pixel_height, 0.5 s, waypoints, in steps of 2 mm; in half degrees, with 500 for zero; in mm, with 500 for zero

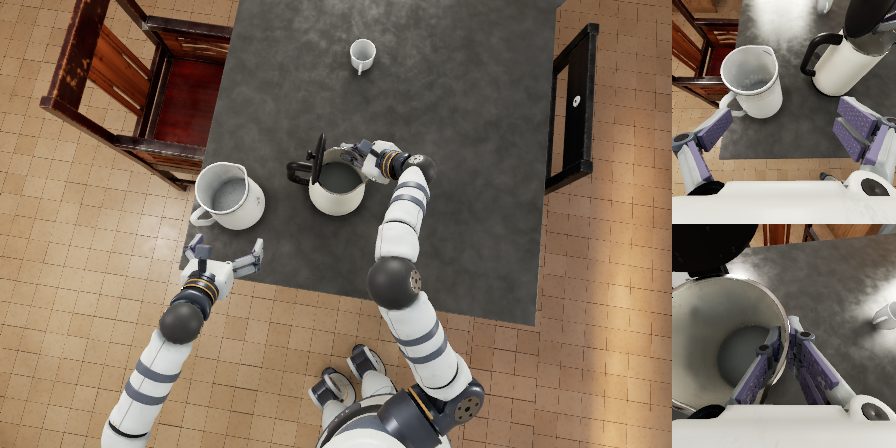R 30 949 349, -61 67 42, 47 -11 88, 8. L -227 850 115, 13 71 69, 99 -3 -16, 120. Camera 1878, 0 98 18, 100 0 0

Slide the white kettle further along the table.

R358128466500504502492 L230241514
